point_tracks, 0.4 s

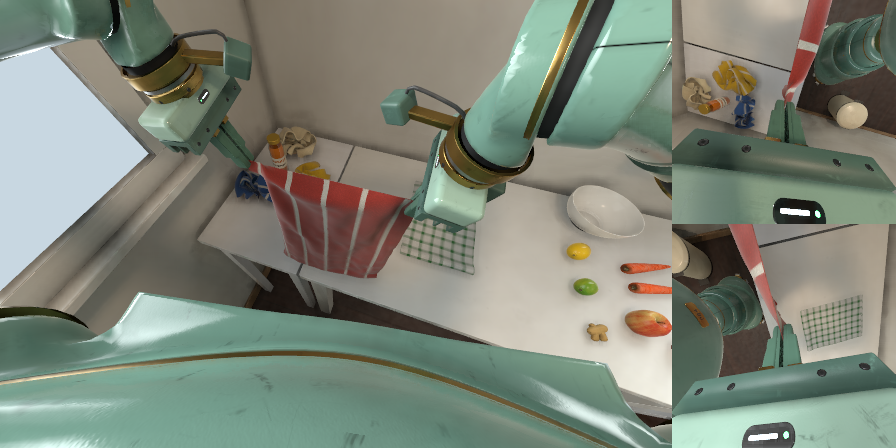R 116 -25 328, -10 30 95, 33 -89 32, 2. L -147 -104 352, 22 40 89, -30 90 -33, 2. Base. Head 8 60. Camera 685, 0 -50 -87
0: (468.6, 159.4, 0.214)
1: (412.3, 212.8, 0.324)
2: (415.6, 199.8, 0.331)
10: (177.2, 84.0, 0.245)
11: (238.6, 162.3, 0.348)
12: (244.7, 151.0, 0.356)
base: (0.000, 0.000, 0.000)
head: (0.140, 1.046)

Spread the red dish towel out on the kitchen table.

0: (468.9, 159.5, 0.214)
1: (412.6, 212.2, 0.324)
2: (415.6, 200.3, 0.331)
10: (177.0, 83.9, 0.245)
11: (238.7, 161.7, 0.349)
12: (244.2, 151.5, 0.355)
